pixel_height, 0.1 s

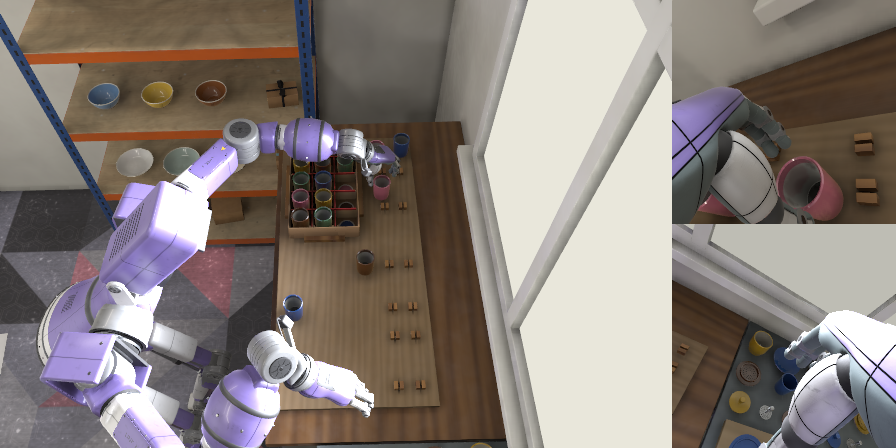R -20 1149 380, 0 100 0, 99 0 -15, 96, tips 15 -12 123, 21 106 124, 4 106 125, -13 107 122. L 111 1407 1125, 0 100 1, -86 0 -51, 62, tips 15 -8 125, 23 -86 126, 7 -85 125, -10 -40 66. Base. Camera 1506, -2 83 56, 100 2 0

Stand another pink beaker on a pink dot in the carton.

R336394357 L381178092500500500497t500498500i500501500m500503500r500499499 B500500500
